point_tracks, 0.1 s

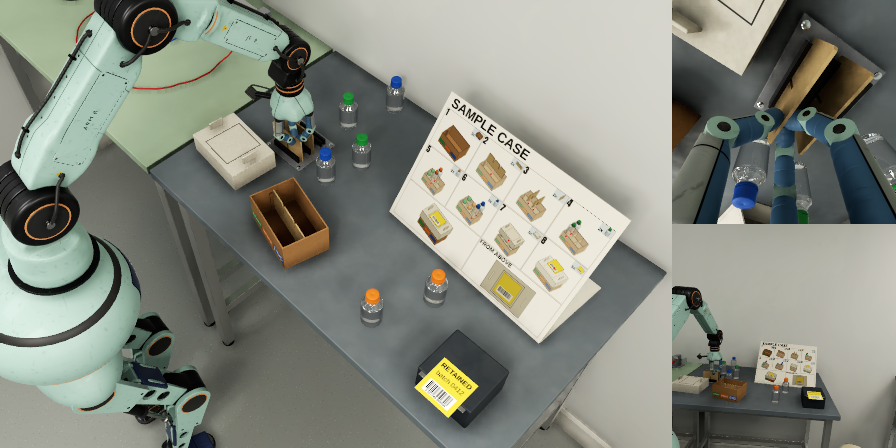R -93 -195 1575, 2 59 81, 72 -57 40, 0, tips 0 -9 146, 5 4 145, -5 4 146. Base. Camera 1217, -1 -60 -80
0: (290.1, 97.4, 1.478)
1: (290.6, 138.9, 1.571)
2: (297.2, 134.3, 1.579)
3: (0.000, -0.009, 0.146)
4: (0.005, 0.004, 0.145)
5: (-0.005, 0.004, 0.146)
base: (0.000, 0.000, 0.000)

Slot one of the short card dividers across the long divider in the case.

0: (289.6, 92.9, 1.467)
1: (283.7, 139.6, 1.552)
2: (303.4, 125.8, 1.576)
3: (0.000, 0.021, 0.125)
4: (-0.027, -0.016, 0.113)
5: (0.027, -0.016, 0.112)
